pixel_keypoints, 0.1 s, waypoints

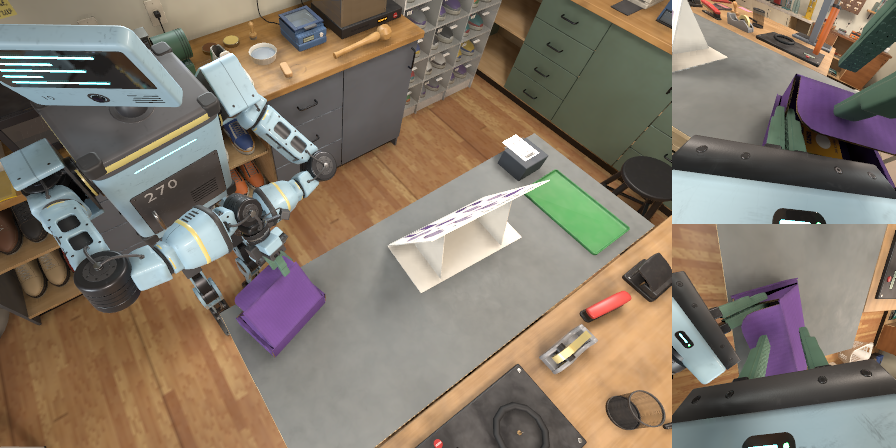R -153 118 1024, 33 73 60, 68 25 -68, 42. L -124 129 1101, 75 66 -6, -60 64 -48, 2. Base. Camera 1114, 1 -54 -84

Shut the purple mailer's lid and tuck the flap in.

R423516499436558500450569499 L426524500453571499460559503 B500500500
